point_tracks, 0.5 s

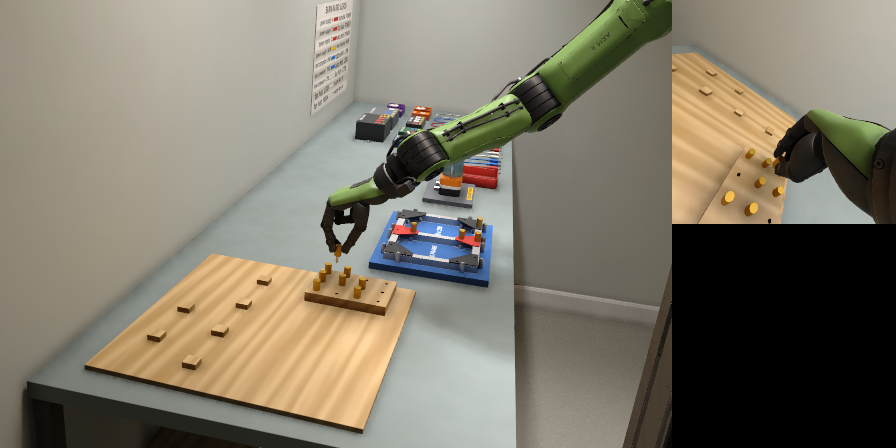R 8 38 1254, -18 90 39, -93 -28 23, 3, tips 14 38 125, 25 57 126, 6 54 125, -10 42 57. Base. Camera 592, 7 -93 -36
0: (351.9, 182.2, 1.207)
1: (345.6, 245.7, 1.251)
2: (333.6, 242.0, 1.257)
3: (0.014, 0.038, 0.125)
4: (0.025, 0.057, 0.126)
5: (0.006, 0.054, 0.125)
6: (-0.010, 0.042, 0.057)
base: (0.000, 0.000, 0.000)

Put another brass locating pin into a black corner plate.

0: (362.3, 164.4, 1.320)
1: (350.6, 222.6, 1.363)
2: (340.8, 219.9, 1.362)
3: (0.017, 0.051, 0.119)
4: (0.022, 0.046, 0.122)
5: (0.005, 0.050, 0.123)
6: (-0.010, 0.043, 0.056)
